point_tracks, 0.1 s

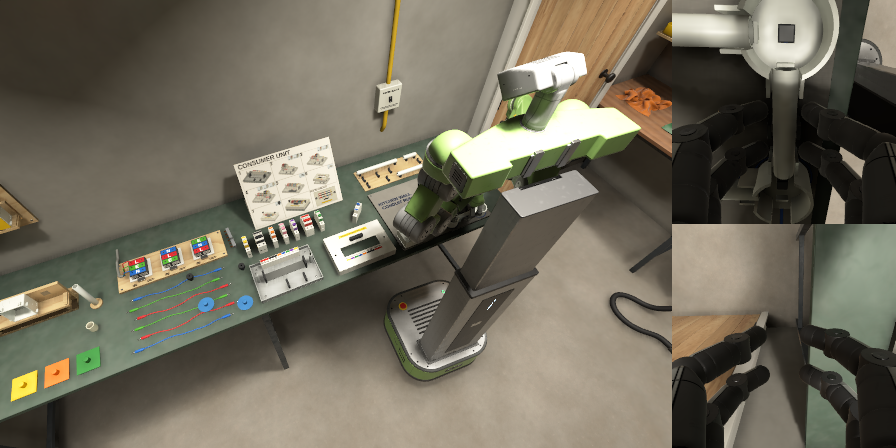R 764 -344 1719, 1 60 80, -91 33 -24, 25, tips 18 -21 147, 18 20 147, -18 20 147, -18 -21 147. L 574 -49 1614, 1 60 80, 40 73 -55, 25, tips 19 21 146, 18 -21 147, -18 -21 146, -18 21 146. Base. Camera 2161, -1 -60 -80
0: (507.3, 129.1, 1.623)
1: (501.7, 148.3, 1.724)
2: (493.9, 151.1, 1.713)
3: (0.018, -0.021, 0.147)
4: (0.018, 0.020, 0.147)
5: (-0.018, 0.020, 0.147)
6: (-0.018, -0.021, 0.147)
10: (473.3, 193.9, 1.518)
11: (468.3, 215.6, 1.602)
12: (462.1, 208.2, 1.626)
13: (0.019, 0.021, 0.146)
14: (0.018, -0.021, 0.147)
15: (-0.018, -0.021, 0.146)
16: (-0.018, 0.021, 0.146)
base: (0.000, 0.000, 0.000)

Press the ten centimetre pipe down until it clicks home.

0: (507.2, 129.1, 1.623)
1: (501.7, 148.3, 1.724)
2: (493.9, 151.1, 1.713)
4: (0.018, 0.020, 0.146)
6: (-0.018, -0.020, 0.146)
10: (474.0, 192.0, 1.508)
11: (468.3, 213.3, 1.594)
12: (463.3, 207.3, 1.614)
13: (0.019, 0.017, 0.146)
14: (0.018, -0.015, 0.147)
15: (-0.018, -0.017, 0.146)
16: (-0.018, 0.017, 0.146)
